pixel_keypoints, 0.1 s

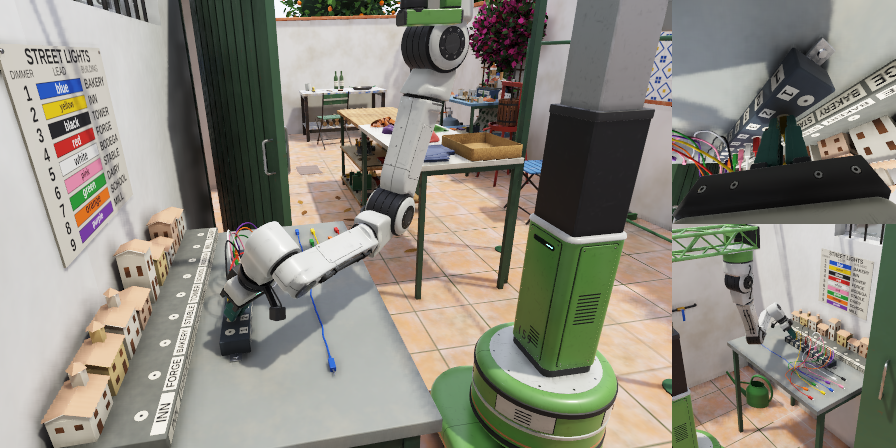R -216 185 885, -45 64 62, -58 32 -75, 11. Base. Camera 562, -3 -92 -38

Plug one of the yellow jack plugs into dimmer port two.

R417580500407620506391635493 B500500500
